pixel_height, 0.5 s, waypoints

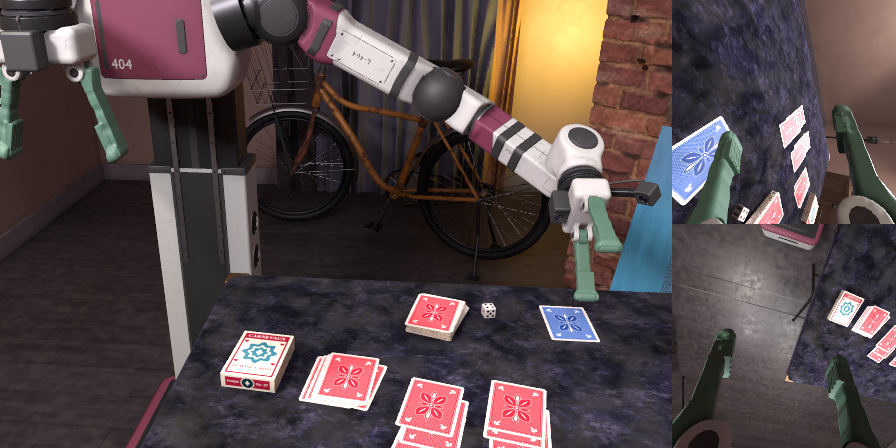R -284 189 631, 0 100 0, 100 0 -9, 100. L 332 378 715, -10 48 -87, -8 -88 -48, 100. Camera 481, 0 40 92, 100 0 0

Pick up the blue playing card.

R076172260515523486460 L588279082507495501460
